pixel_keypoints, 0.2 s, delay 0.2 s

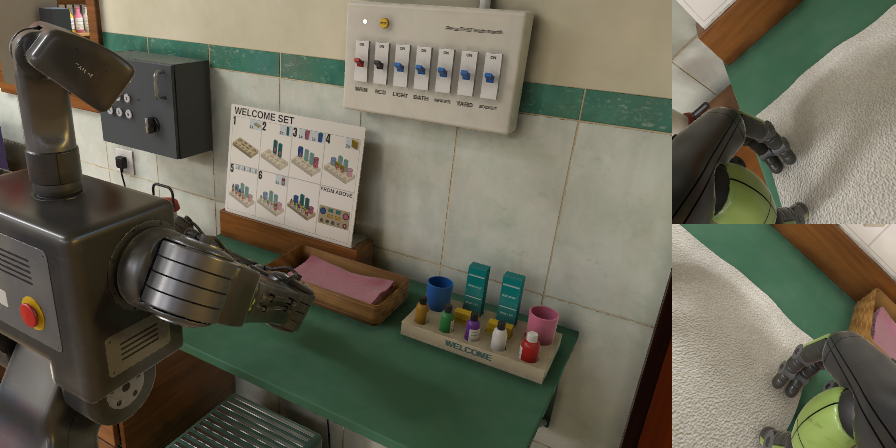R -307 160 1337, -8 91 41, 44 -34 83, 35, tips 15 22 124, 23 71 125, 6 71 125, -10 40 66, -21 39 60. L -481 110 1441, 2 93 37, -62 30 -73, 35, tips 15 -22 124, 24 -71 126, 6 -71 125, -10 -40 66, -22 -39 59. Base. Camera 1559, 4 -92 -39

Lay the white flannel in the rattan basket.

R366535501358614499375596503t500500500i500501500m500501500r500500500l500500500 L300499500296573498317561502t500500500i500500500m500500500r500500500l500500500 B500500500
